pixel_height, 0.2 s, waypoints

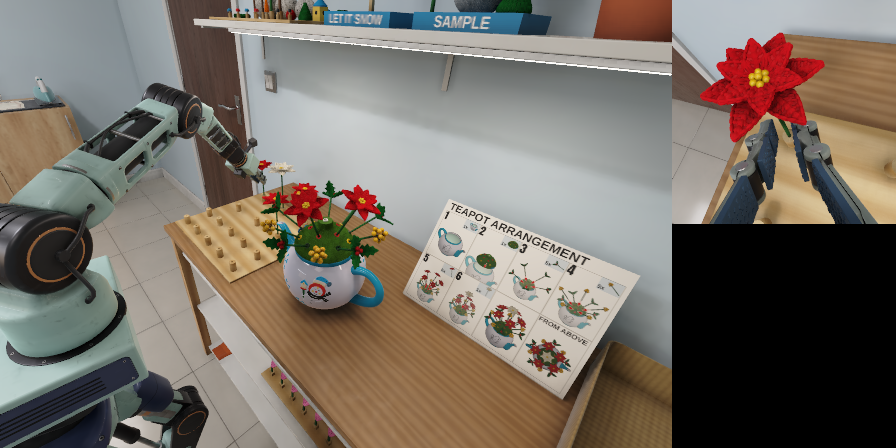R -286 542 1171, 19 72 67, 96 1 -29, 17. Base. Camera 666, 2 53 84, 100 -4 0

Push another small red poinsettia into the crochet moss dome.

R260179119500500500500 B500500500
